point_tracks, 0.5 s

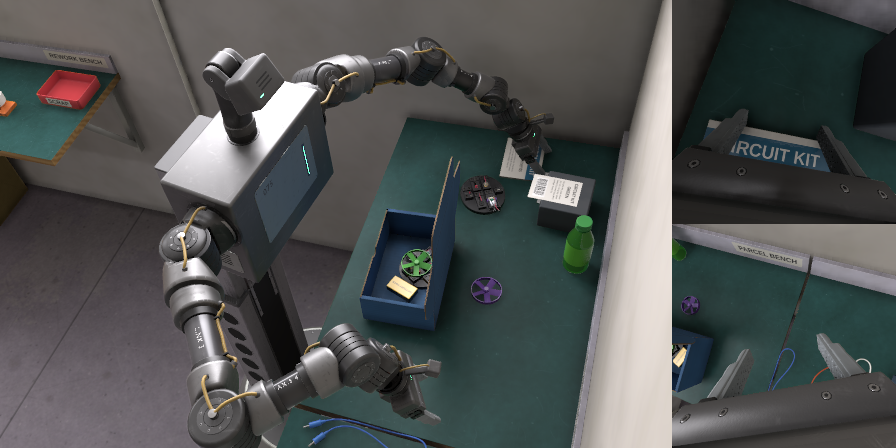R 177 339 1430, 56 44 70, 19 76 -62, 84. L 616 -185 2167, 63 60 49, -29 77 -56, 91. Base. Camera 1664, -13 -62 -78
0: (395.0, 378.9, 1.346)
1: (418.9, 373.1, 1.463)
2: (433.3, 421.4, 1.398)
10: (523.2, 133.7, 2.108)
11: (541.1, 174.3, 2.136)
12: (546.0, 147.0, 2.198)
base: (0.000, 0.000, 0.000)

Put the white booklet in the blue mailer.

0: (395.1, 378.8, 1.346)
1: (418.9, 373.0, 1.463)
2: (433.3, 421.3, 1.398)
10: (493.2, 130.5, 2.131)
11: (510.9, 170.9, 2.159)
12: (516.7, 144.1, 2.223)
